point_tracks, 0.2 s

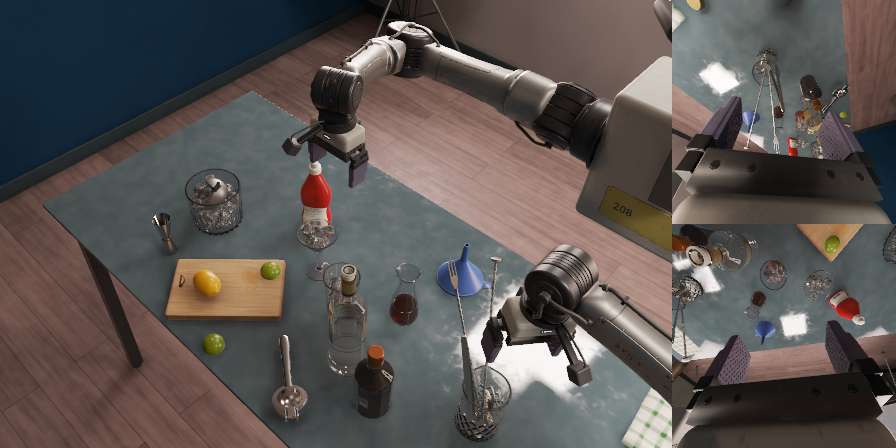R 3 -113 1260, 0 70 72, -72 -50 49, 94. L 284 186 996, -9 64 76, -98 6 -16, 94. Base. Camera 1277, 0 -70 -72
0: (336.4, 114.3, 1.174)
1: (357.9, 178.5, 1.233)
2: (315.7, 151.6, 1.288)
10: (546.7, 301.0, 0.905)
11: (485.0, 347.6, 0.987)
12: (554.8, 340.9, 1.005)
base: (0.000, 0.000, 0.000)

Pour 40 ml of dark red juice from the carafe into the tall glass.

0: (336.5, 114.1, 1.174)
1: (358.0, 178.4, 1.233)
2: (315.8, 151.5, 1.288)
10: (546.8, 300.9, 0.905)
11: (485.1, 347.4, 0.987)
12: (555.0, 340.8, 1.006)
base: (0.057, 0.000, -0.001)
